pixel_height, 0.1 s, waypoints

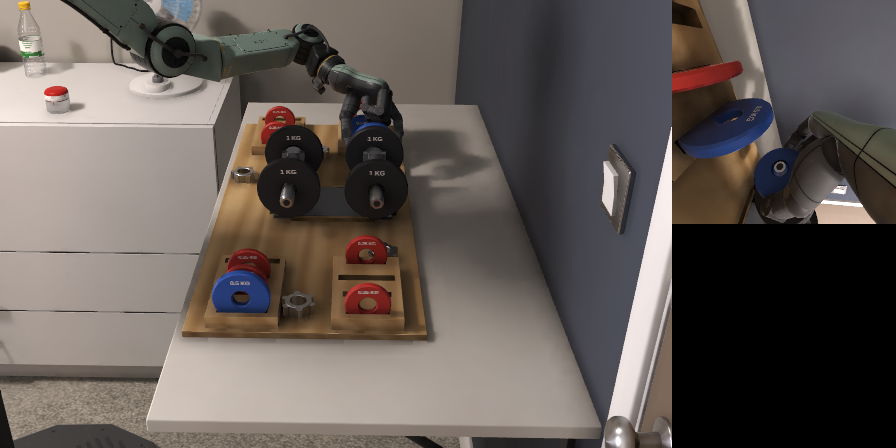R 82 646 1543, 10 69 -72, 99 -15 -2, 54, tips 20 5 149, 20 104 150, 8 54 76, -14 52 67. Base. Camera 738, 0 48 88, 100 -1 0

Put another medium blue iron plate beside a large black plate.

R373140093500500500485t500532497i502470497m500499501r500499500 B500500500
